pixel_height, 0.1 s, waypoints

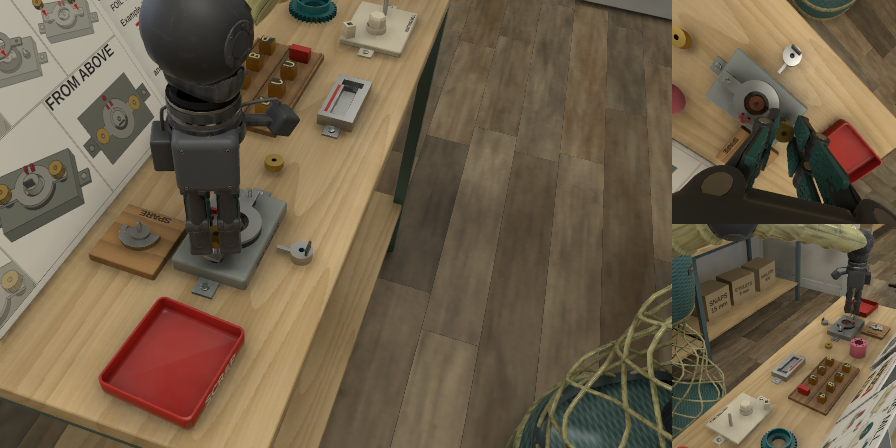R -84 496 451, 1 100 0, 12 0 -99, 21. Camera 567, 6 73 68, 100 -8 0

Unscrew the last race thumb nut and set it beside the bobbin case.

R265240077501551501479
